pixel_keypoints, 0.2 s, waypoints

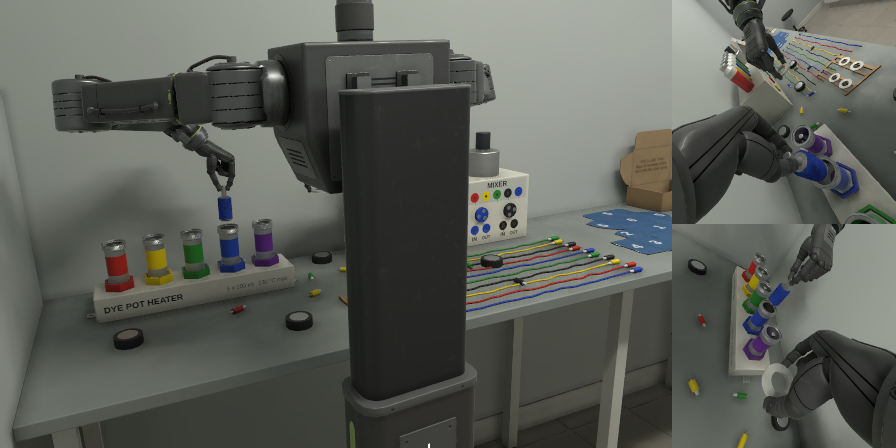R -39 -88 1365, 4 96 27, -97 -3 25, 26, tips 12 13 104, 13 66 105, 5 37 53, -9 36 47, -18 35 43. L -272 -91 1342, 4 96 27, -92 14 -36, 1, tips 13 -30 104, 13 -48 106, 5 -38 53, -9 -36 47, -18 -35 43. Base. Camera 528, -4 -96 -27

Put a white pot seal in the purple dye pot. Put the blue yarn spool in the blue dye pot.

R481372500489446501477445498t501512498i501488498m500500501r500499500l500500500 L382373500385448502391447500t501488496i502513495m500500500r500500500l501501500
